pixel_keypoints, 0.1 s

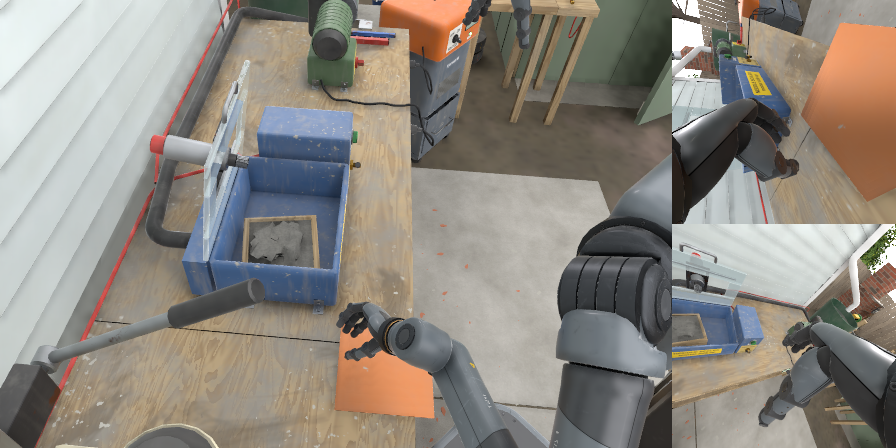R 292 -354 942, -2 67 74, -64 -58 50, 96, tips 17 -13 122, 29 106 123, 6 107 125, -18 107 121. L 32 234 1033, -65 52 55, -8 67 -74, 38, tips 17 -20 124, 26 -74 125, 6 -73 125, -15 -75 121. Camera 1843, 2 -67 -74

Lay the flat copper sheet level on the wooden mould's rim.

R677121500 L583645510533699495538666506t500500500i500502500m500501500r500503500
